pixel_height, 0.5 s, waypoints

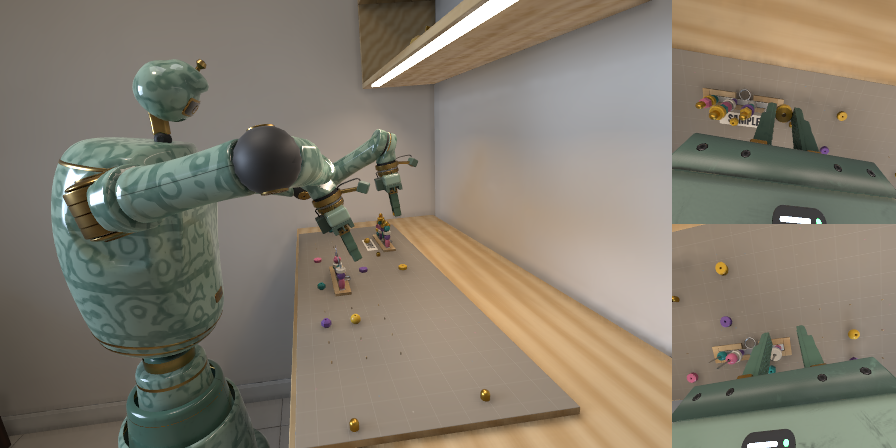R 20 273 782, 36 93 6, 17 -1 -99, 36. L 168 250 1071, 16 99 1, 3 0 -100, 23. Base. Camera 391, -2 25 97, 100 8 0

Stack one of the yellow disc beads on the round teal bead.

R371261098495487522500 L360219142500495501494 B500500500
